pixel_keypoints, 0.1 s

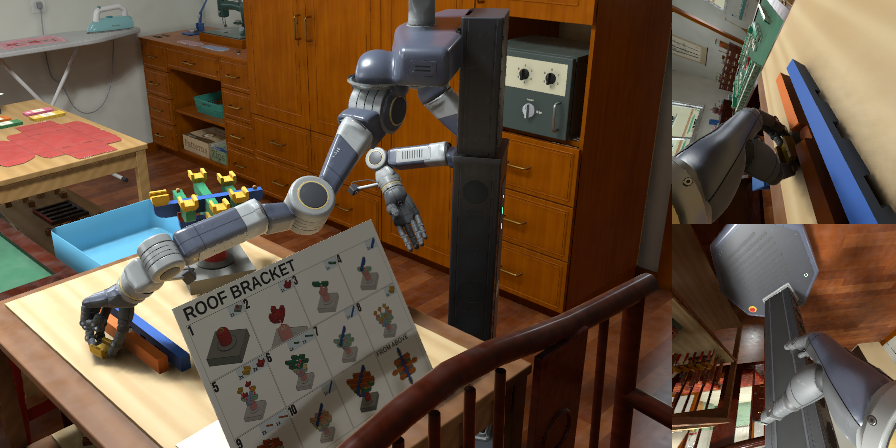R 184 19 2059, 13 51 -85, 40 76 51, 96, tips 15 -12 123, 21 106 124, 4 106 125, -13 107 122, -28 104 102. L -439 231 1453, -25 96 9, 76 26 -59, 31, tips 15 -23 124, 23 -70 125, 6 -68 125, -10 -40 64, -21 -39 57. Base. Camera 1606, -3 -92 -40

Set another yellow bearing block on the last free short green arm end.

R558476500t500500500 L282586499274681502264671495t501485496i499506499m500508497r500500497l501500498 B500500500
